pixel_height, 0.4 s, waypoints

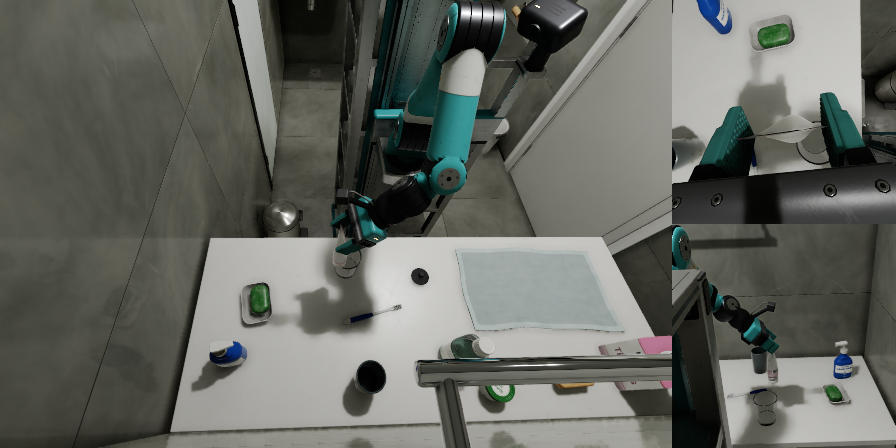R 41 624 335, -70 71 -13, -18 0 98, 58. Camera 915, 4 86 51, 100 -4 0

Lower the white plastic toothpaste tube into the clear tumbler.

R350225272500514501499
